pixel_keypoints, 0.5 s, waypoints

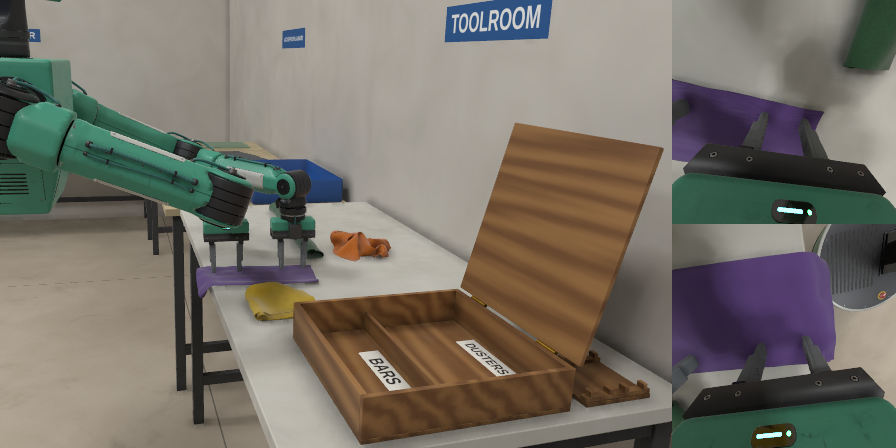R -279 109 1639, -3 97 24, -97 3 -24, 53. L -114 103 1681, -3 97 24, 97 -3 24, 46. Base. Camera 1378, 4 -97 -24

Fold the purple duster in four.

R391495500405562500376563500 L457491500470557500442558499 B501500500
